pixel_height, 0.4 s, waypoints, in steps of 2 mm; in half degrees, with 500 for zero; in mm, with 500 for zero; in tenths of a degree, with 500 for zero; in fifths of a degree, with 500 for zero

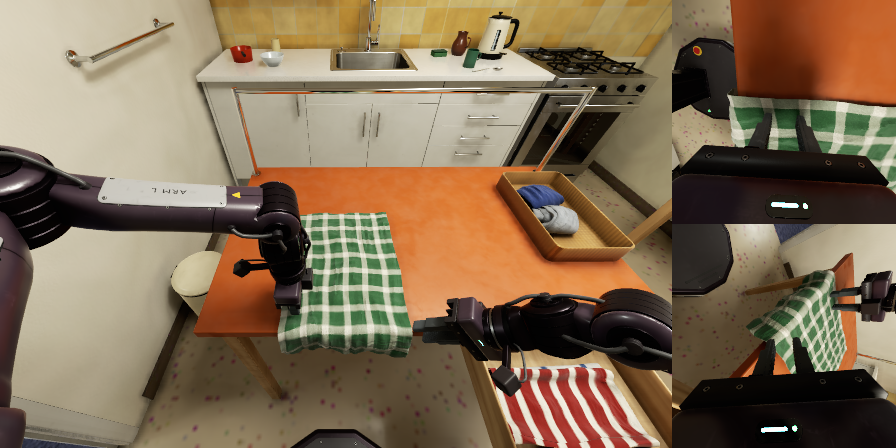R 171 511 203, -66 71 24, -63 -70 33, 24. L -93 557 291, 0 100 0, 0 0 100, 34. Base. Head 0 46. Camera 1411, 0 72 69, 100 0 0

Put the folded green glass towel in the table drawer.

R423329450498502499500 L295301426500500500500 B500500500
